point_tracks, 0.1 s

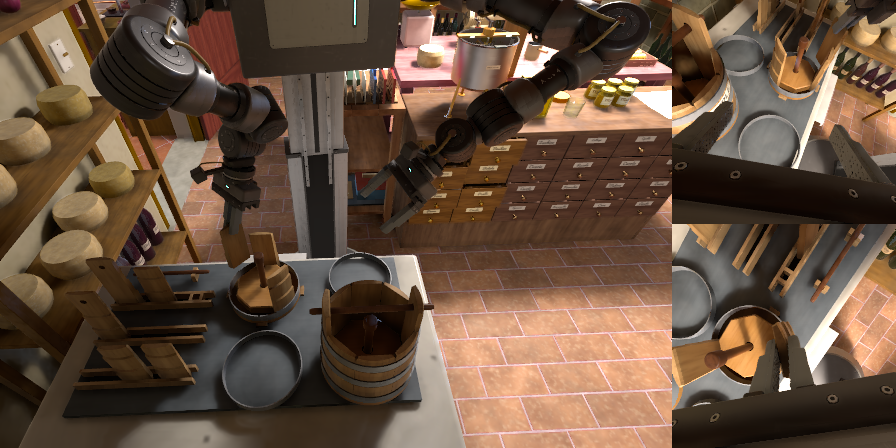R -242 7 833, -24 86 46, -74 -47 49, 11. L 84 -33 774, -72 63 29, -30 -66 69, 110. Base. Camera 774, -1 -71 -70
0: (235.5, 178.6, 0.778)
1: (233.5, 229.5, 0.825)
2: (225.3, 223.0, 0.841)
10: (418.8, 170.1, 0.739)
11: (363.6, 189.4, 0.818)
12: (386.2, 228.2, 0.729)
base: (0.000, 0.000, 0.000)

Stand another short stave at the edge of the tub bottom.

0: (238.0, 180.2, 0.776)
1: (234.3, 230.1, 0.825)
2: (228.9, 225.8, 0.835)
10: (419.0, 170.0, 0.739)
11: (363.8, 189.3, 0.819)
12: (386.5, 228.1, 0.729)
